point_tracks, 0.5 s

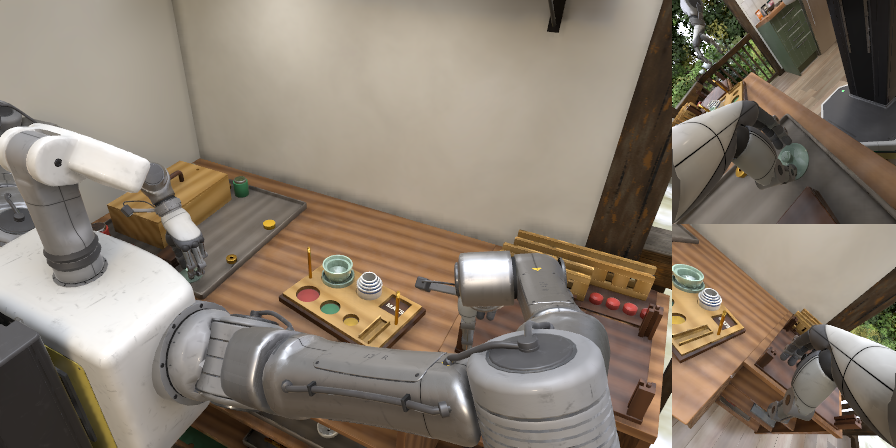R 240 184 939, 2 82 57, 41 -53 74, 70, tips 12 8 134, 25 94 136, 6 94 135, -11 94 131. L -368 111 1316, 3 83 55, -72 -36 59, 32, tips 15 -27 134, 25 -74 136, 7 -76 135, -11 -43 71. Base. Camera 866, -2 -82 -57
0: (478.7, 274.6, 0.871)
1: (463.7, 343.5, 0.906)
2: (474.7, 309.7, 0.973)
3: (0.012, 0.008, 0.134)
4: (0.025, 0.094, 0.136)
5: (0.006, 0.094, 0.135)
6: (-0.011, 0.094, 0.131)
10: (178.3, 227.6, 1.250)
11: (182.1, 263.2, 1.331)
12: (193.6, 271.7, 1.301)
13: (0.015, -0.027, 0.134)
14: (0.025, -0.074, 0.136)
15: (0.007, -0.076, 0.135)
16: (-0.011, -0.043, 0.071)
base: (0.000, 0.000, 0.000)

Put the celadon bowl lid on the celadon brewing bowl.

0: (478.8, 274.7, 0.871)
1: (463.8, 343.7, 0.906)
2: (474.8, 309.8, 0.973)
3: (0.011, 0.007, 0.134)
5: (0.006, 0.093, 0.135)
10: (178.3, 227.8, 1.250)
11: (183.1, 264.0, 1.329)
12: (192.7, 271.0, 1.304)
13: (0.016, -0.031, 0.134)
14: (0.025, -0.070, 0.135)
15: (0.007, -0.071, 0.135)
16: (-0.011, -0.043, 0.072)
